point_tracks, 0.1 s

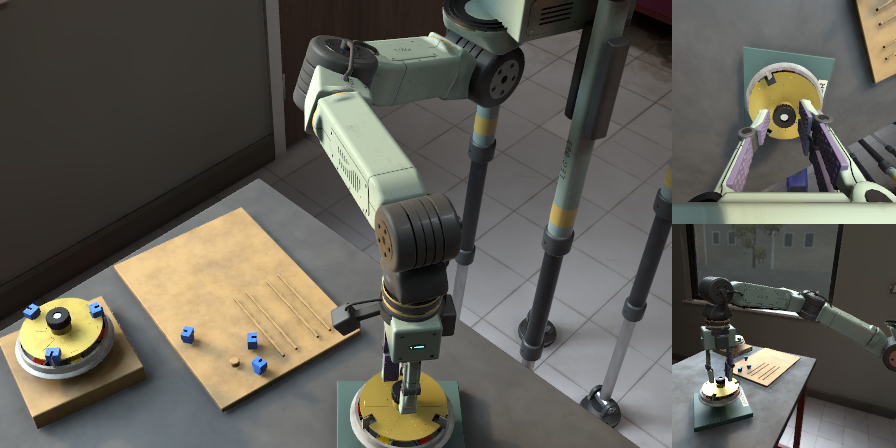R 81 188 1034, 0 73 68, -11 -68 73, 37. Base. Camera 1780, 0 -73 -68
0: (409.4, 315.8, 0.953)
1: (408.0, 403.3, 1.014)
2: (400.0, 364.0, 1.055)
base: (0.000, 0.000, 0.000)

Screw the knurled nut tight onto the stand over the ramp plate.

0: (409.3, 315.9, 0.952)
1: (419.0, 399.9, 1.017)
2: (389.3, 367.2, 1.052)
